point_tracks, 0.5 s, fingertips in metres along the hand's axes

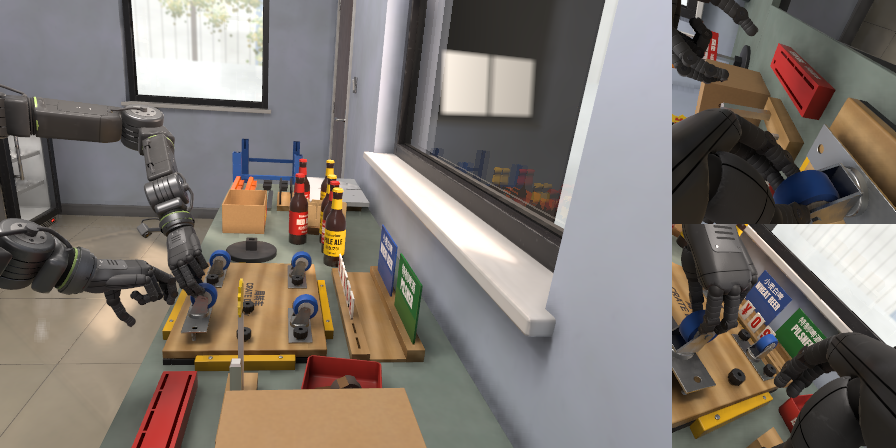R -295 132 701, 24 83 51, 77 -48 42, 50, tips 13 8 105, 20 70 105, 6 71 105, -8 34 55, -18 33 50. L -267 123 859, 41 85 32, -13 -29 95, 16, tips 11 -23 104, 19 -52 105, 4 -52 105, -9 -36 47, -18 -35 43. Base. Camera 519, 6 -95 -31
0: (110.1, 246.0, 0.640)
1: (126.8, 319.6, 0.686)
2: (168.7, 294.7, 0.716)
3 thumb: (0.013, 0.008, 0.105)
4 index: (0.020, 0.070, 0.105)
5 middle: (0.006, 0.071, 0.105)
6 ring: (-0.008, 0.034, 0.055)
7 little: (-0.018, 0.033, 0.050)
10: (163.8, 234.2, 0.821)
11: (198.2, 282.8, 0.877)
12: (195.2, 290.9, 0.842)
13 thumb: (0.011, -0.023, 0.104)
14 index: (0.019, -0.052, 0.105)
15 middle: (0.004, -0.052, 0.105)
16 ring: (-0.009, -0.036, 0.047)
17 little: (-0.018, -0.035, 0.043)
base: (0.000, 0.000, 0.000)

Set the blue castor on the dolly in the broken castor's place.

0: (109.9, 246.0, 0.640)
1: (126.7, 319.6, 0.686)
2: (168.5, 294.7, 0.716)
10: (165.3, 237.1, 0.821)
11: (197.9, 287.4, 0.870)
12: (195.8, 292.4, 0.850)
13 thumb: (0.014, -0.051, 0.093)
14 index: (0.018, -0.040, 0.101)
15 middle: (0.004, -0.037, 0.097)
